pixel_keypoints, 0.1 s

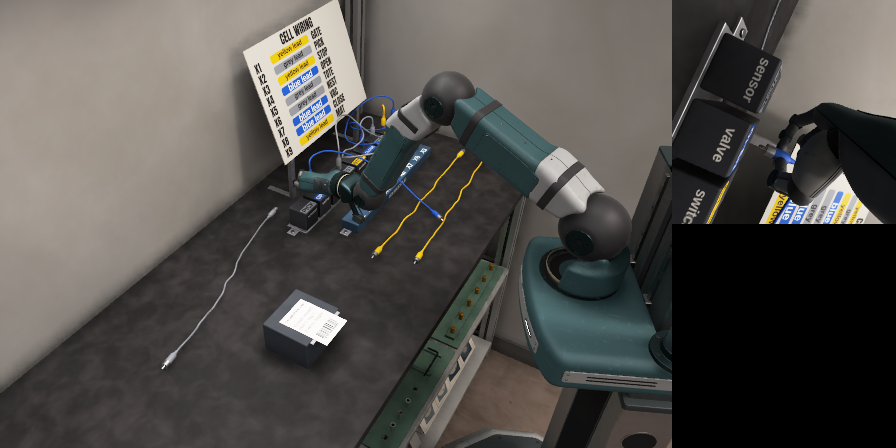R -67 -128 1612, -15 -36 92, -99 0 -16, 2, tips 18 33 107, 23 55 109, 6 45 63. Base. Camera 1027, 0 -77 -63

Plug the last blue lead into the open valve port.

R479452505476430504470430505t502505496i497488492m500500499 B500500500
